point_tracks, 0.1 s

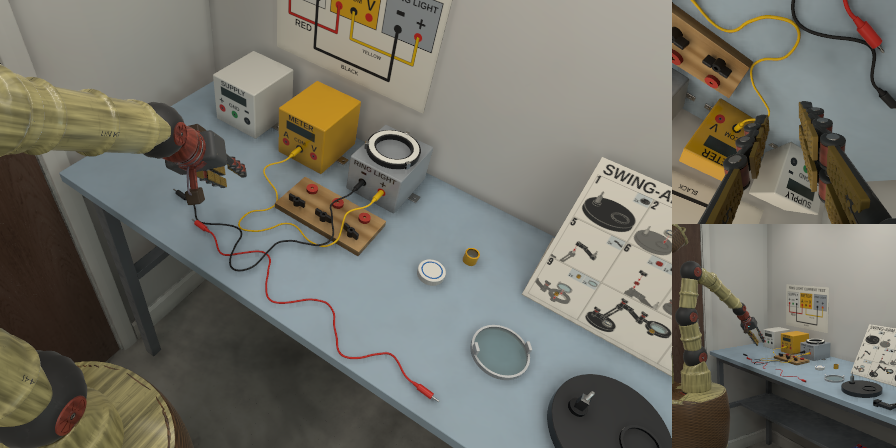R -212 -102 1049, 19 13 97, -97 18 17, 32. Base. Camera 843, 9 -67 -74
0: (202.4, 156.6, 0.932)
1: (241.0, 169.5, 1.045)
2: (216.5, 174.5, 1.053)
base: (0.000, 0.000, 0.000)

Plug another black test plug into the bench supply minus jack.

0: (186.2, 158.6, 0.934)
1: (224.6, 169.1, 1.048)
2: (200.9, 178.3, 1.054)
